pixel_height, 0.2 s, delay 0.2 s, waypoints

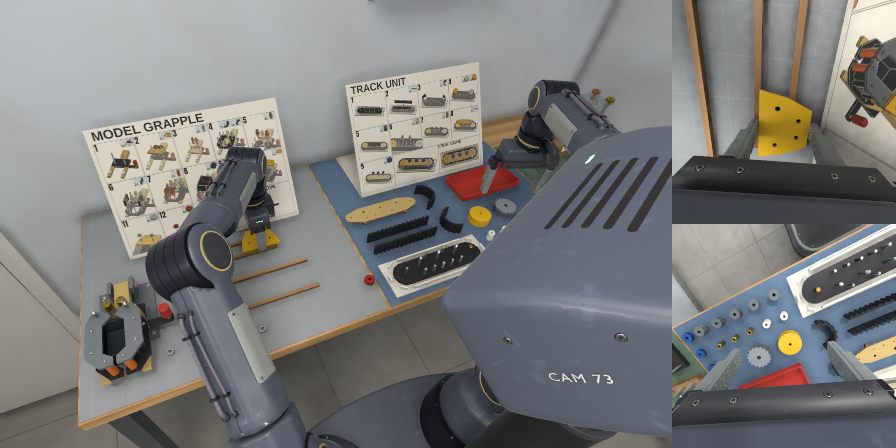R 427 588 676, 0 100 0, -100 0 -6, 110. L -166 729 631, 0 100 0, -39 0 92, 63. Base. Camera 749, 3 73 68, 100 -4 0

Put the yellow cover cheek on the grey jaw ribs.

R509186161500499500500 L247229051500500500490 B500500500
